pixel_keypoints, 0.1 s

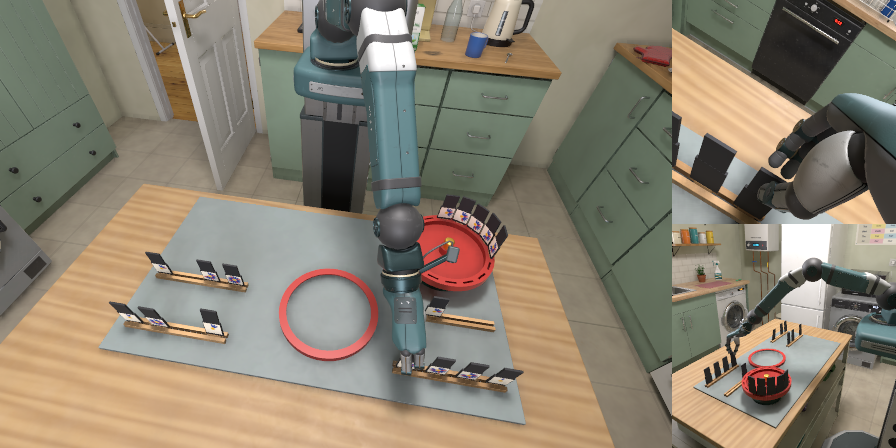R 139 228 582, 20 70 68, -15 71 -69, 16, tips 15 31 125, 21 62 125, 4 62 126. Base. Camera 1479, 5 -69 -72

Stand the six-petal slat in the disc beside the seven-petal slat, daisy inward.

R572644519576684509575705523t500507500i500495500m500494500 B500500500
